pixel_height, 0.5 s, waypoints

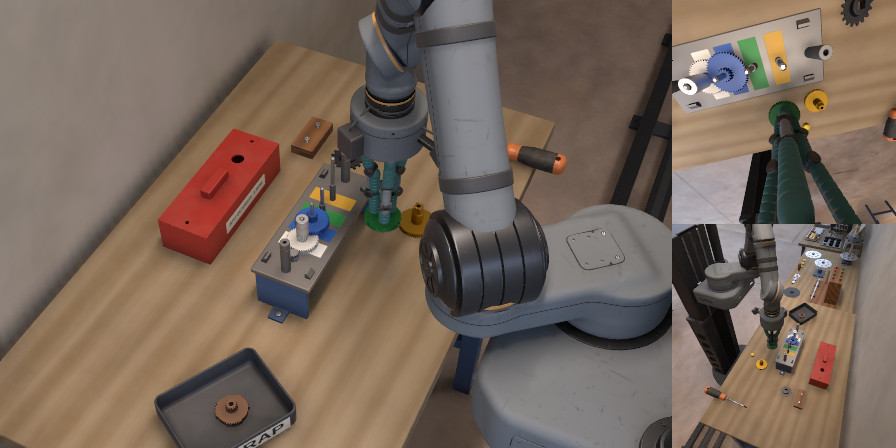R 71 957 896, 0 100 0, -8 0 100, 11. Base. Camera 1059, 0 74 67, 100 0 0

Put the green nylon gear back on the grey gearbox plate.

R328154195499500500496 B500500500
